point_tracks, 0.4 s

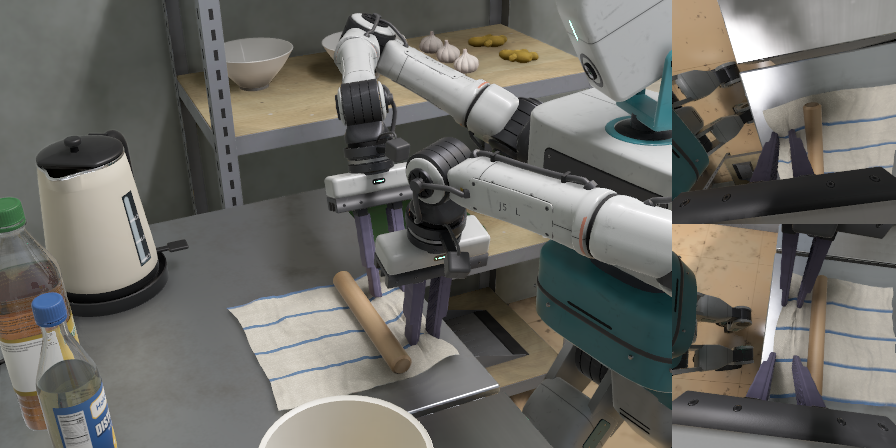R 75 87 1163, 15 98 16, -95 19 -25, 30. L 112 140 1062, -1 77 64, -95 20 -26, 17. Base. Camera 651, -5 -88 -48
0: (375.5, 201.2, 1.144)
1: (404.0, 280.3, 1.169)
2: (371.3, 287.5, 1.156)
10: (429.3, 263.0, 0.985)
11: (408.1, 334.4, 1.057)
12: (434.5, 327.7, 1.067)
base: (0.000, 0.000, 0.000)

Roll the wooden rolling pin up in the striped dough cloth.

0: (370.8, 203.3, 1.143)
1: (393.1, 283.6, 1.166)
2: (373.2, 288.1, 1.159)
10: (424.7, 265.1, 0.984)
11: (408.5, 335.3, 1.058)
12: (425.9, 330.8, 1.064)
